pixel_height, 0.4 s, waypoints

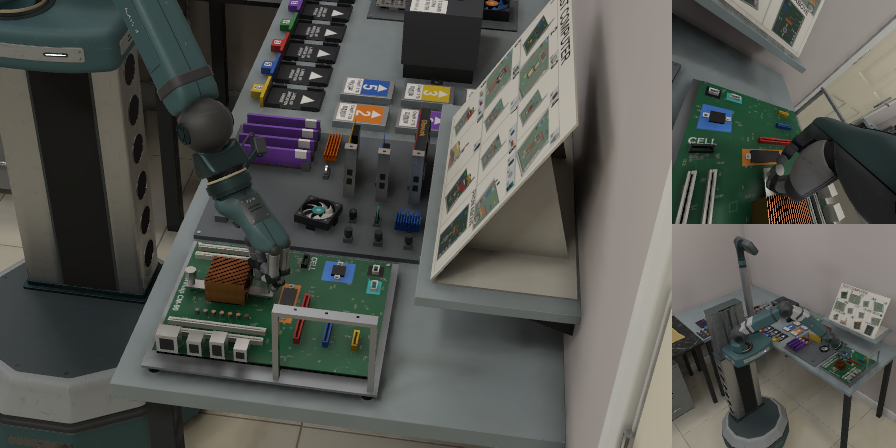R -76 983 1171, 0 100 0, 65 0 -76, 10, tips 15 29 125, 16 62 125, 7 45 70. Base. Camera 1040, 1 60 80, 100 -2 0

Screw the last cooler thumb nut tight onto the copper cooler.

R266277057500500500490t490509500i510491499m500500499 B500500500
